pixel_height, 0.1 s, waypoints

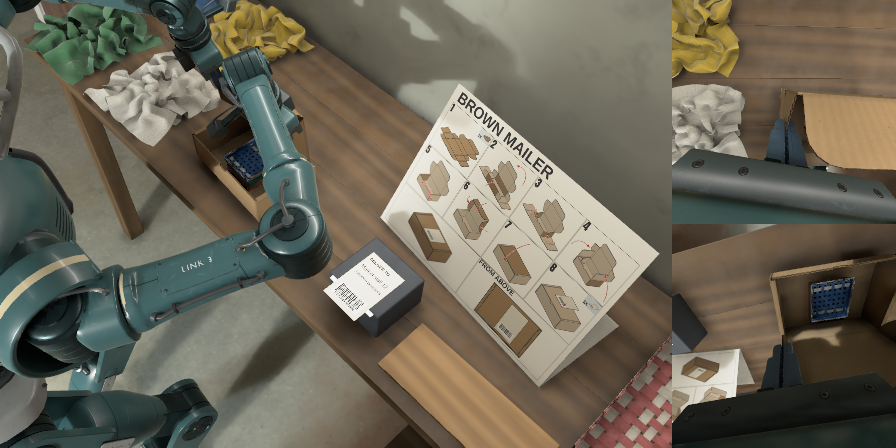R -96 932 839, 19 97 16, -69 1 72, 2. L -222 932 1001, 21 97 13, 50 1 -87, 2. Base. Camera 1094, 0 81 58, 100 0 0

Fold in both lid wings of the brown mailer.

R270151148516522484498 L215093148510478481498 B500500500
